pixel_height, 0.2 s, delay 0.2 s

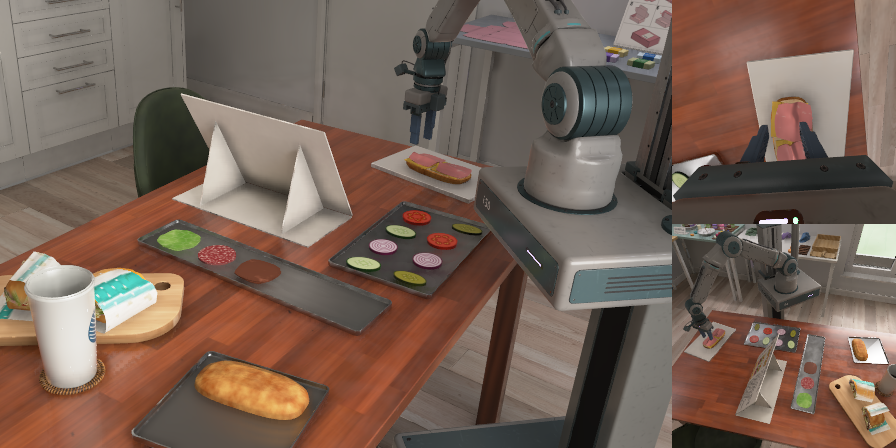R 240 620 1719, -1 100 0, 68 1 74, 44. Base. Camera 717, 2 45 89, 100 -5 0

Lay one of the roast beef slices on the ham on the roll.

R423149100500499500500 B500500500
